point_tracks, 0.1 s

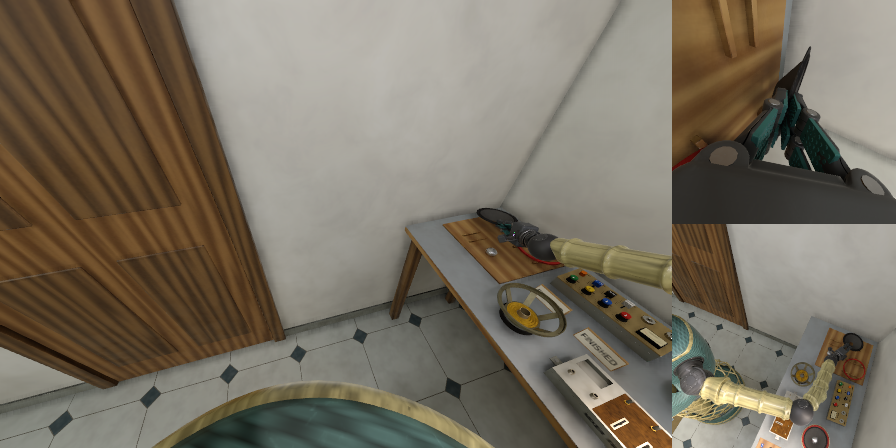R 700 3 931, 14 -31 94, 6 -95 -32, 5. Base. Camera 695, 0 -76 -65
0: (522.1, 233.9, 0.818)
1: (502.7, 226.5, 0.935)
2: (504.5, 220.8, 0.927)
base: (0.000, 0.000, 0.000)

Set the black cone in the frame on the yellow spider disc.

0: (525.5, 229.2, 0.803)
1: (505.6, 221.7, 0.919)
2: (507.1, 217.0, 0.912)
